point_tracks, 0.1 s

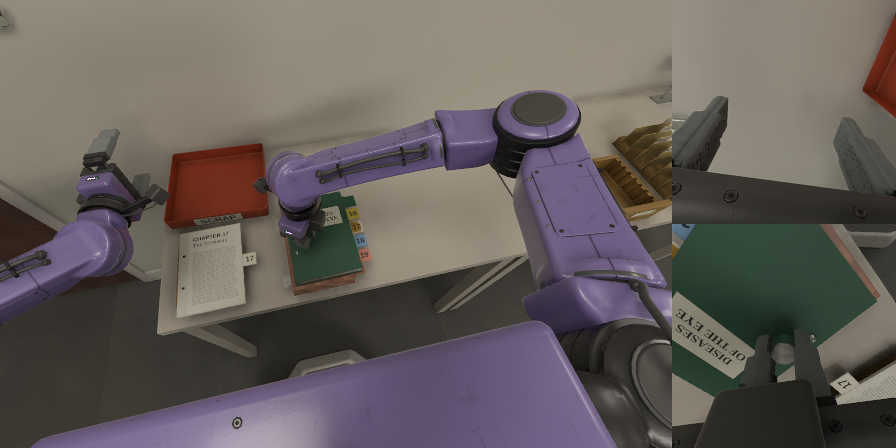R -68 30 655, 0 49 87, -35 81 -46, 20. L -396 -122 559, -21 -77 61, 3 62 79, 94. Base. Head -12 60. Camera 686, 0 -50 -87
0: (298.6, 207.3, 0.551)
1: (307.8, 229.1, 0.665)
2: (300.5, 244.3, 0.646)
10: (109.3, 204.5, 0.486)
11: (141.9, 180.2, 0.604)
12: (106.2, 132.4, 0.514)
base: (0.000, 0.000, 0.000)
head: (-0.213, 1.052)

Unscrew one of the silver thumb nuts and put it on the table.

0: (324.9, 183.6, 0.575)
1: (329.4, 212.6, 0.683)
2: (323.3, 218.3, 0.676)
10: (109.5, 204.4, 0.486)
11: (142.1, 180.1, 0.604)
12: (106.4, 132.3, 0.514)
